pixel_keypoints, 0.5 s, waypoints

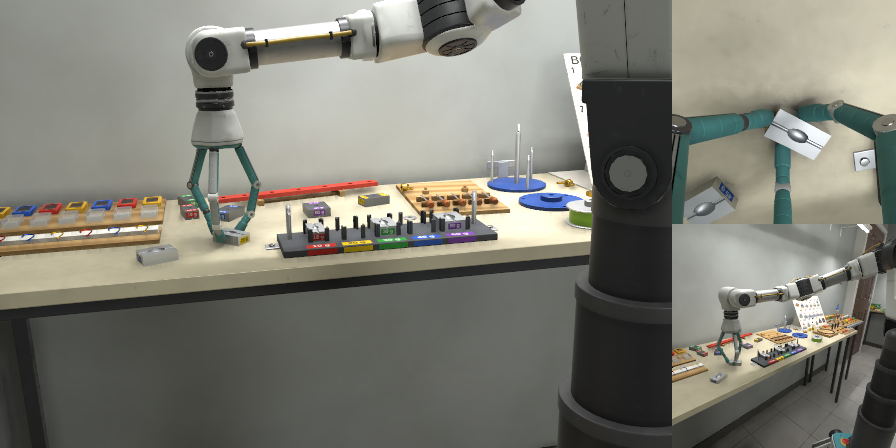R -185 14 1186, 3 96 27, 84 12 -52, 27, tips 0 -17 198, 19 10 199, -19 9 199. Base. Camera 342, -3 -96 -27

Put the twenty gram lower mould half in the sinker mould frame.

R383377493382483490396486496t500506498i486495496m515493495 B500500500
